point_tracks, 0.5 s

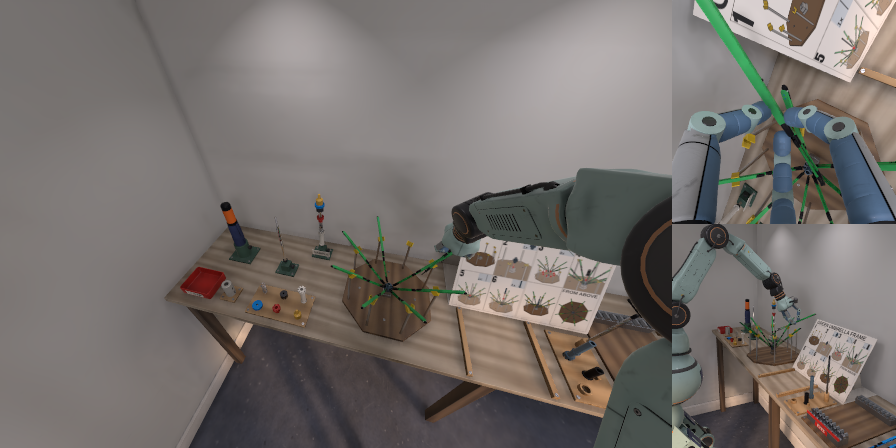R 353 72 670, 28 36 89, -35 90 -25, 19, tips 0 -22 147, 8 4 146, -19 9 147. Base. Camera 740, 0 -75 -67
0: (462.1, 234.8, 0.563)
1: (454.2, 241.3, 0.675)
2: (451.5, 253.2, 0.665)
3: (0.000, -0.022, 0.147)
4: (0.008, 0.004, 0.146)
5: (-0.019, 0.009, 0.147)
base: (0.000, 0.000, 0.000)

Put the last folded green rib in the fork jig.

0: (412.8, 240.5, 0.633)
1: (414.1, 241.0, 0.745)
2: (414.5, 248.1, 0.740)
3: (0.000, -0.021, 0.147)
4: (0.001, 0.000, 0.142)
5: (-0.018, 0.010, 0.147)
